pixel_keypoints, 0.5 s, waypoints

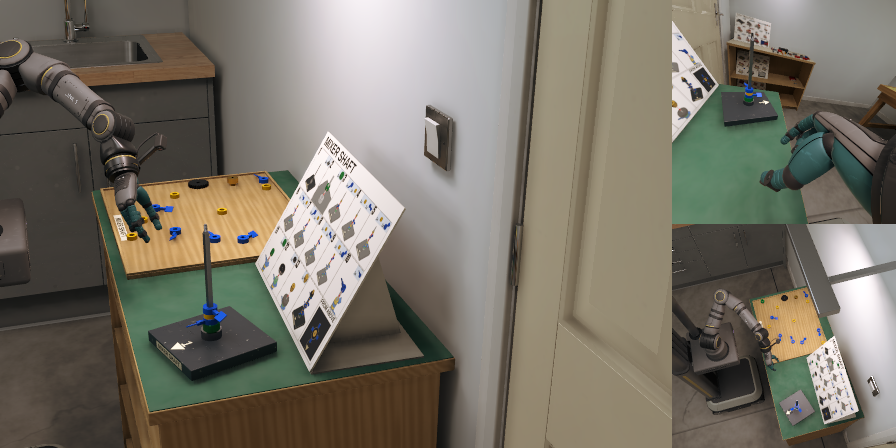R -338 12 1660, 49 84 24, -19 37 -91, 30, tips 13 10 105, 13 68 105, 5 37 62. Base. Camera 760, 0 -93 -38

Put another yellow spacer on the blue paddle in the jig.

R269389610307458607295472607t500500500i500499500m500500500 B500500500
